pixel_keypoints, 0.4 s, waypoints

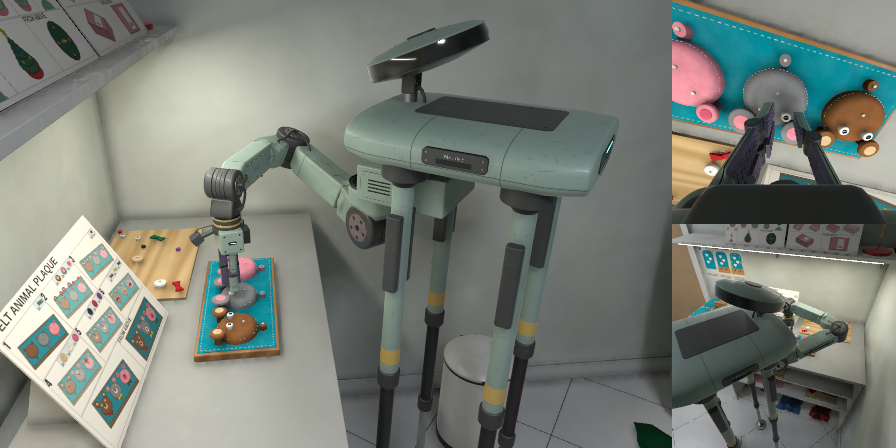R -245 135 1285, -1 91 42, 38 40 -84, 24. Base. Camera 752, 1 -90 -43

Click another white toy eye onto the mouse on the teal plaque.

R374484531375544530379559527 B500500500
